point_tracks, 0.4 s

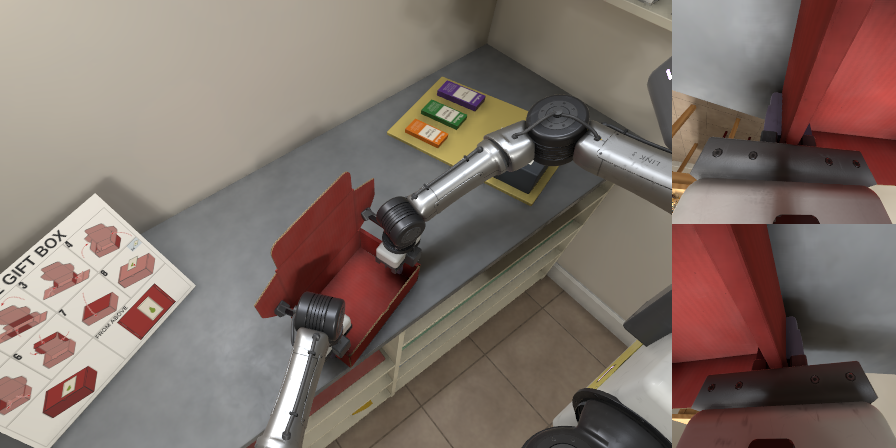R 139 90 950, 8 55 83, 63 -68 38, 9. L -12 252 859, 8 55 83, 63 -68 38, 9. Base. Camera 880, -8 -55 -83
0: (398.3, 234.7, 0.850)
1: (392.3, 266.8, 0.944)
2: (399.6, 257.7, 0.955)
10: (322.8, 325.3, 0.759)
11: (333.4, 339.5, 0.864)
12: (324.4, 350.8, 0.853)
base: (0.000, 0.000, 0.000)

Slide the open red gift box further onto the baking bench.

0: (396.6, 232.9, 0.851)
1: (391.8, 263.9, 0.947)
2: (397.1, 257.4, 0.955)
10: (321.4, 323.3, 0.759)
11: (332.0, 337.9, 0.865)
12: (323.3, 348.7, 0.854)
base: (0.090, -0.002, 0.042)
